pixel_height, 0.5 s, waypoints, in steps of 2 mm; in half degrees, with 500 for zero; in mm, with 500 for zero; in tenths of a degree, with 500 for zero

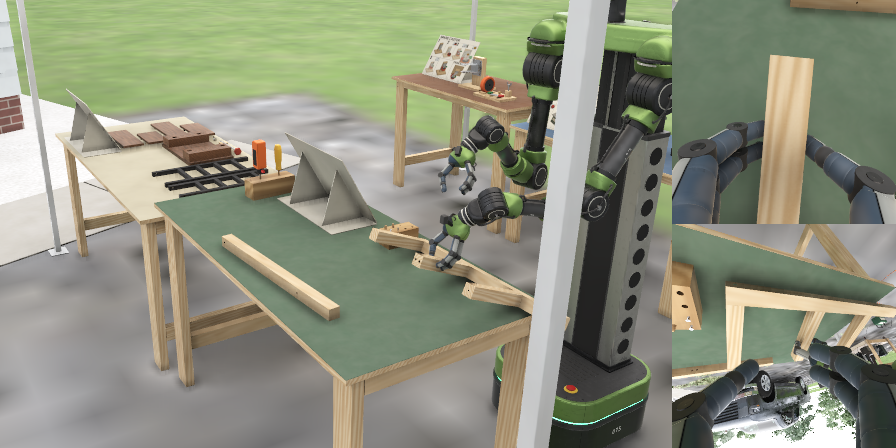R 384 800 2254, -29 69 -67, 83 -16 -53, 48, tips 0 -33 146, 12 32 147, -12 32 146. L 301 930 1973, -52 80 -32, -53 0 85, 29, tips 0 23 144, 12 -23 146, -12 -23 146. Base. Camera 1815, 0 38 92, 100 0 0

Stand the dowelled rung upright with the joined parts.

R453187507t500499500i500499499m500500500 L450237475464499561486t500467483i500528489m500530488 B500500500
